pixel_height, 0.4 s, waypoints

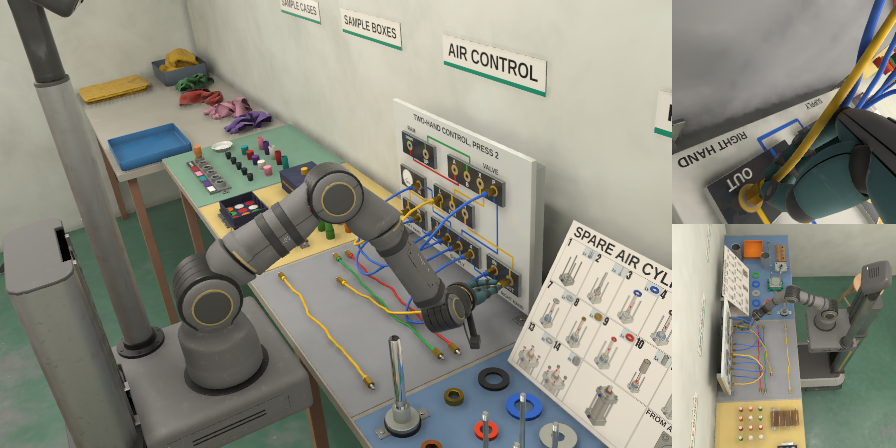R 232 795 1122, 91 11 41, -42 35 84, 0, tips 13 33 103, 17 46 105, 4 43 103. Base. Camera 881, -6 48 88, 99 12 0

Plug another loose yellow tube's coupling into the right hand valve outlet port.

R499283087500500499500t500503499i501496499m500502501 B501501500
